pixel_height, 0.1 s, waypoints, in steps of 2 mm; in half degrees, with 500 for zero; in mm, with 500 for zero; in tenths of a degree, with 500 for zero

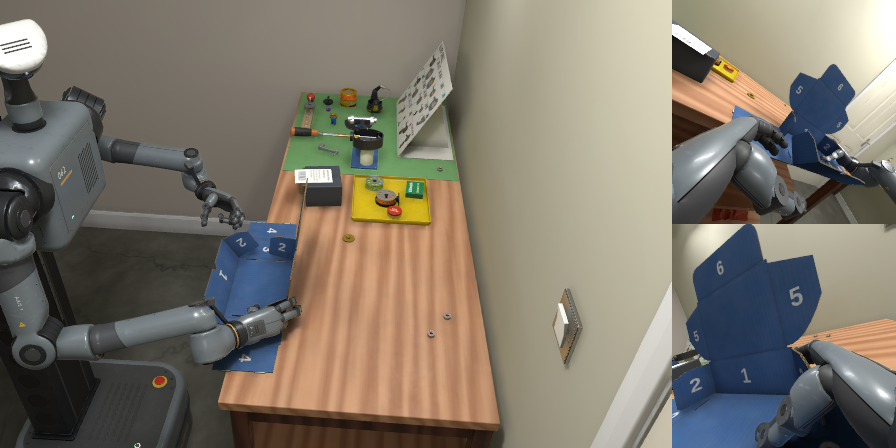R -120 1069 1060, 19 48 86, 96 -28 -5, 81, tips 23 -3 121, 28 95 125, 6 95 125, -13 41 67. L -300 1042 1366, 0 21 -98, -100 0 0, 69, tips 17 -4 124, 27 -89 125, 6 -90 124, -13 -40 67. Base. Camera 1893, 2 61 80, 100 -3 0

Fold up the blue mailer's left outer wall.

R274311405497499498508t479492496i500500501m500500500r500500500 L215224422491494499499t500501499i500500500m500500500r500500500 B500500500
